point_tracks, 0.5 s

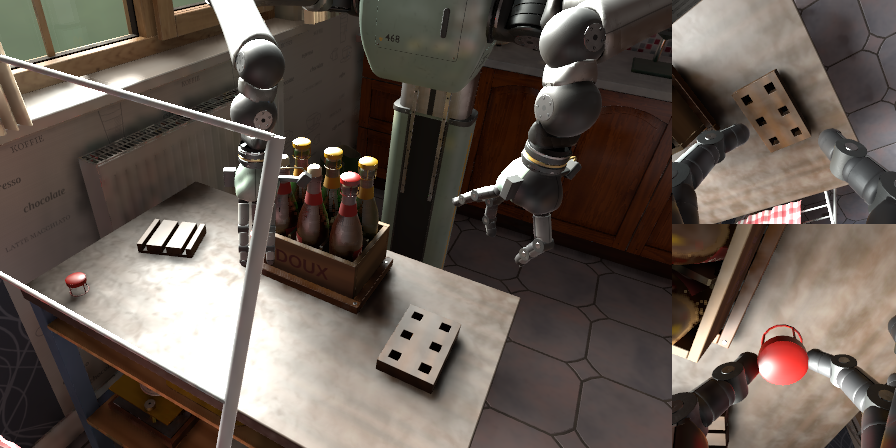R -145 15 927, -4 84 54, 7 54 -84, 32, tips 0 -26 145, 23 80 144, 0 23 146, -23 86 142. L 270 28 770, -10 76 65, 45 61 -65, 51, tips 0 35 145, 23 -101 131, 0 -33 147, -23 -103 129. Base. Camera 702, 5 -82 -57
0: (256.1, 174.2, 0.863)
1: (259.5, 223.5, 0.949)
2: (258.0, 238.5, 0.906)
3: (0.000, -0.026, 0.145)
4: (0.023, 0.080, 0.144)
5: (0.000, 0.023, 0.146)
6: (-0.023, 0.086, 0.142)
10: (534.0, 178.3, 0.692)
11: (522.2, 255.2, 0.747)
12: (491.6, 226.6, 0.793)
13: (0.000, 0.035, 0.145)
14: (0.023, -0.101, 0.131)
15: (0.000, -0.033, 0.147)
16: (-0.023, -0.103, 0.129)
base: (0.000, 0.000, 0.000)

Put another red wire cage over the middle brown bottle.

0: (275.0, 110.6, 0.818)
1: (277.3, 170.0, 0.898)
2: (276.7, 179.4, 0.867)
3: (0.000, -0.017, 0.143)
4: (0.023, 0.078, 0.145)
5: (0.000, 0.009, 0.142)
6: (-0.023, 0.080, 0.144)
10: (533.9, 178.3, 0.692)
11: (522.3, 255.4, 0.747)
12: (491.5, 226.7, 0.793)
14: (0.023, -0.103, 0.129)
15: (0.000, -0.034, 0.147)
16: (-0.023, -0.103, 0.128)
